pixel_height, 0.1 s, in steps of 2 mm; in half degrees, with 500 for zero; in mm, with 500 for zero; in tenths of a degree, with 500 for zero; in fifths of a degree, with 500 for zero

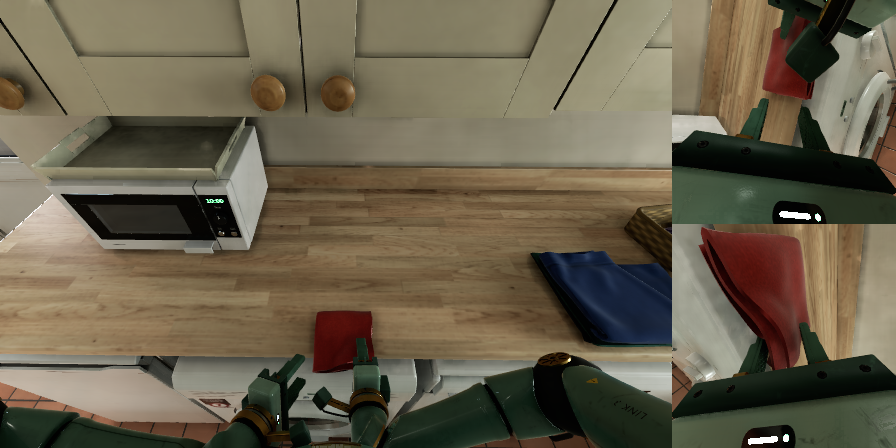R 56 651 229, 0 49 87, 0 -87 49, 43. L -75 606 176, 39 53 75, 0 82 -58, 43. Base. Head 0 46. Camera 1583, 0 72 70, 100 0 0

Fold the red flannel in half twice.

R360352469494500500495 L297371488 B500500500
